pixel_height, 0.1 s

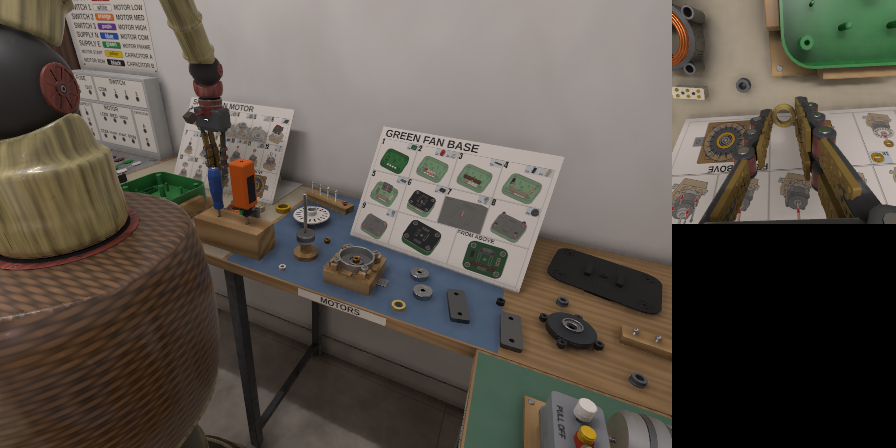R -349 379 1031, 0 100 1, -90 -1 44, 25. Base. Camera 484, 1 48 88, 100 -3 0

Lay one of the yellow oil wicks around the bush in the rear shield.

R232170105499500499499
